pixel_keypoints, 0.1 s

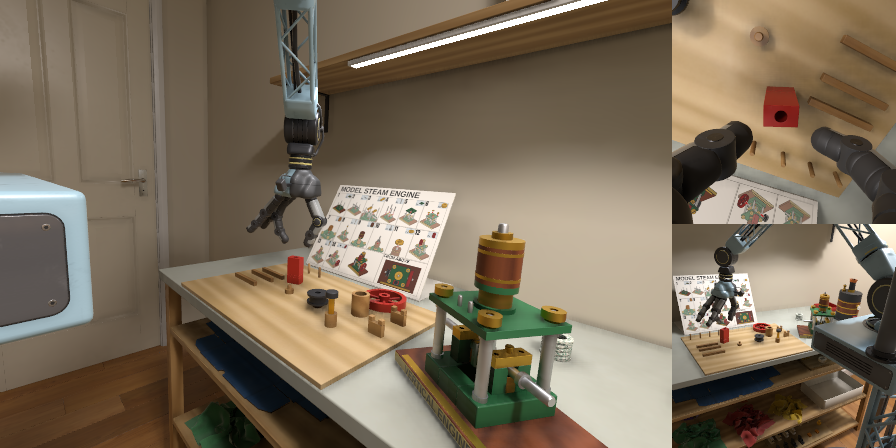R -105 34 856, -8 98 16, -91 -13 38, 46, tips 0 -37 175, 30 122 160, 0 32 178, -30 124 157. Camera 1096, 5 -99 -15

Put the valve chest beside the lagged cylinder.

R462455501471526500448519504t500500500i500503497m500503500r500500500
